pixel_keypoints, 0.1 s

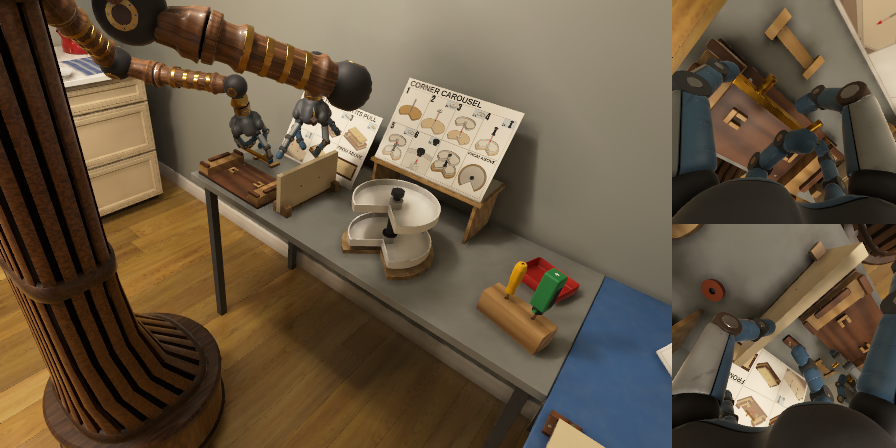R -91 -265 1486, -9 81 58, -76 -44 48, 39, tips 0 -30 179, 146 0 157, 0 29 179, -146 0 157. L -323 -287 1685, 9 67 74, 64 -60 47, 0, tips 0 33 167, 87 0 181, 0 26 113, -88 0 181. Base. Camera 866, 9 -81 -58

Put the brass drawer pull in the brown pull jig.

R475337500480391498466380501t500500500i500500500m500500500r500500500 L401365471415395478412400480t500500500i488500501m500500500r511500501 B500500500
